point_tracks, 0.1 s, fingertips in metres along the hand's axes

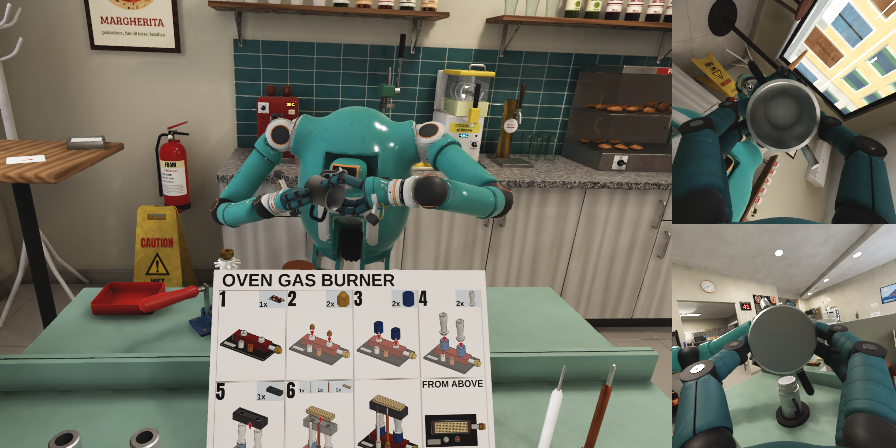R -47 -80 1094, 64 -13 -76, -68 36 -64, 60, tips 0 -41 146, 12 37 147, -12 36 146. L -7 -71 1062, -90 -1 44, -35 -58 -74, 59, tips 0 38 145, 12 -38 147, -12 -37 146. Base. Camera 570, 4 -94 -35
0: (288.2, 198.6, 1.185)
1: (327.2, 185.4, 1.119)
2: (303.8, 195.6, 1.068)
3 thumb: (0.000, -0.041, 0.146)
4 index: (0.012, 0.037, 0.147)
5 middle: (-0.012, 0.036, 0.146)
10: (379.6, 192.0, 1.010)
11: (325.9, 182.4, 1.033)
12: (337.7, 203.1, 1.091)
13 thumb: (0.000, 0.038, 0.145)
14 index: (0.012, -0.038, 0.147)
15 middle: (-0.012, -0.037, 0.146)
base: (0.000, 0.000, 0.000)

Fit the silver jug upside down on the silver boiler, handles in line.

0: (288.3, 198.5, 1.184)
1: (325.2, 186.1, 1.114)
2: (306.2, 194.5, 1.073)
3 thumb: (0.000, -0.030, 0.144)
4 index: (0.012, 0.032, 0.146)
5 middle: (-0.012, 0.031, 0.145)
10: (379.6, 192.0, 1.010)
11: (327.0, 184.3, 1.039)
12: (336.6, 201.2, 1.086)
13 thumb: (0.000, 0.020, 0.141)
14 index: (0.012, -0.023, 0.144)
15 middle: (-0.012, -0.023, 0.144)
